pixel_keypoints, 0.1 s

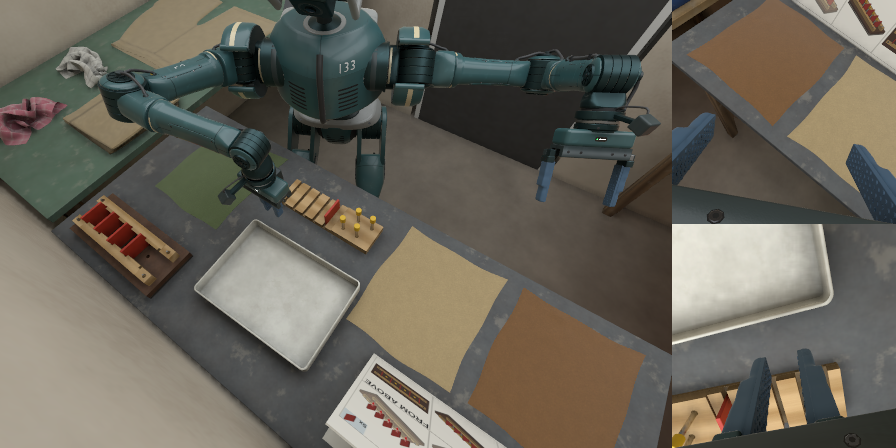R -153 -38 803, 4 49 87, -82 -49 32, 24. L 447 -50 613, -5 95 32, -99 -8 9, 110. Base. Camera 1576, -4 -49 -87

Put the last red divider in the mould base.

R448425503465477502448463504 L756359500700455500774462500
